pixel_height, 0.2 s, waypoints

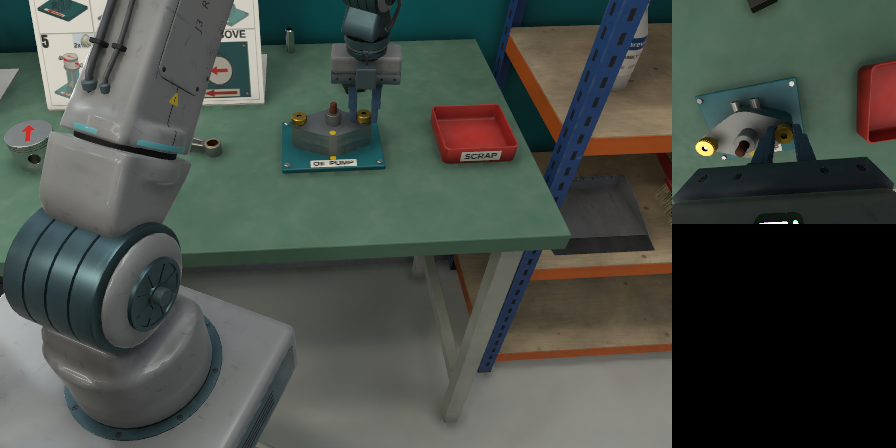R 50 555 789, 0 100 0, 100 0 -3, 25. Base. Camera 625, 0 73 69, 100 0 0

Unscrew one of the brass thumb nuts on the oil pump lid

R362113069500443500475 B500500500
